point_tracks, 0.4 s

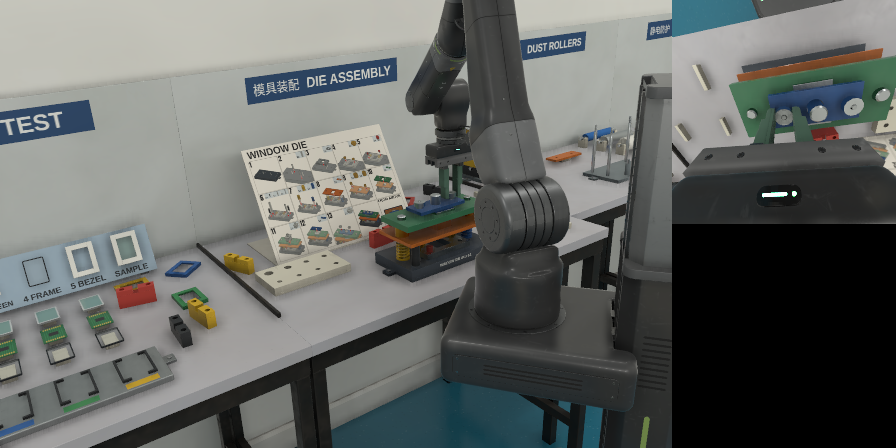R 272 -76 1401, 7 93 35, -88 22 -41, 23. Base. Camera 600, -7 -93 -35
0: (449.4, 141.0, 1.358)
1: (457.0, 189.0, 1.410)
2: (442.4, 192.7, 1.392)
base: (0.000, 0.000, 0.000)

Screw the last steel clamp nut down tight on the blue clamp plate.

0: (449.3, 141.0, 1.359)
1: (457.9, 188.2, 1.415)
2: (441.1, 193.3, 1.388)
